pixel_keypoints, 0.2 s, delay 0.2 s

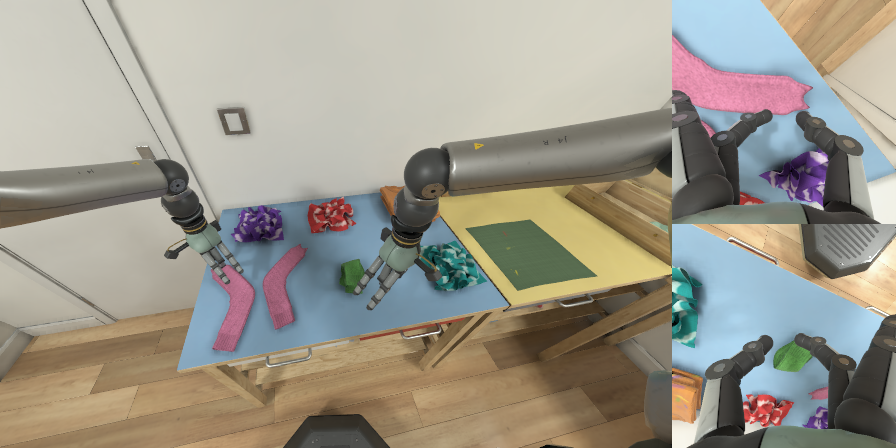R 144 136 566, 0 73 69, -79 42 -44, 24, tips 0 -22 145, 23 102 129, 0 20 147, -23 102 129. L -376 115 706, 1 73 69, -78 -43 46, 27, tips 0 23 145, 23 -101 131, 0 -21 146, -23 -99 133. Base. Camera 1413, 0 -73 -69

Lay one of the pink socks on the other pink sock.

R565532500563571503549587497t500500500i500500500m500500500r500500499 L365517504377549507386562500t500500500i500498498m500500500r500496496 B500500500
